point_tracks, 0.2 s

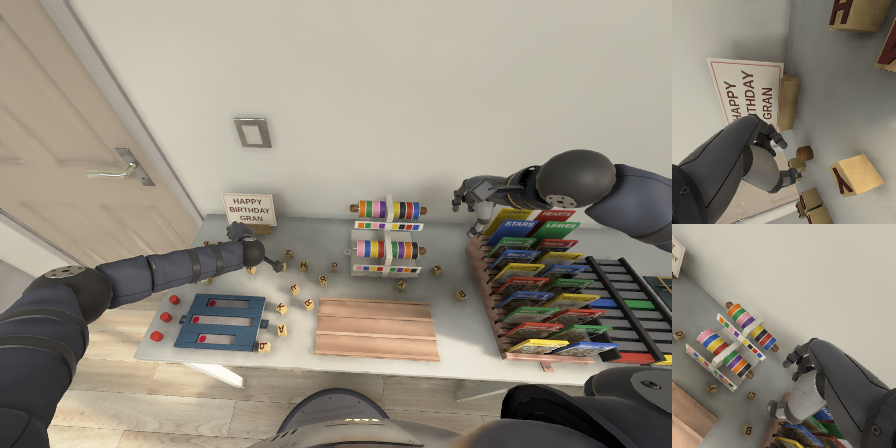R 273 -11 529, 0 64 77, -12 -76 63, 37, tips 15 11 124, 15 82 125, 6 44 74, -10 40 66, -21 39 59. L -333 66 804, -74 35 58, -14 76 -63, 20, tips 15 -23 125, 15 -71 125, 6 -43 74, -10 -40 66, -22 -39 60. Base. Camera 1506, 0 -64 -77
0: (489.7, 173.5, 0.437)
1: (468.8, 228.2, 0.511)
2: (456.8, 208.2, 0.547)
3: (0.015, 0.011, 0.124)
4: (0.015, 0.082, 0.125)
5: (0.006, 0.044, 0.074)
6: (-0.010, 0.040, 0.066)
7: (-0.021, 0.039, 0.059)
10: (252.6, 231.4, 0.734)
11: (230.0, 248.5, 0.791)
12: (234.9, 238.5, 0.816)
13: (0.015, -0.023, 0.125)
14: (0.015, -0.071, 0.125)
15: (0.006, -0.043, 0.074)
16: (-0.010, -0.040, 0.066)
17: (-0.022, -0.039, 0.060)
base: (0.000, 0.000, 0.000)

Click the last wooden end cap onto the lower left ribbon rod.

0: (489.6, 173.5, 0.437)
1: (468.6, 228.1, 0.512)
2: (456.8, 208.3, 0.547)
3: (0.014, 0.011, 0.124)
10: (254.1, 234.5, 0.748)
11: (231.8, 251.1, 0.805)
12: (236.5, 241.3, 0.830)
17: (-0.021, -0.039, 0.060)
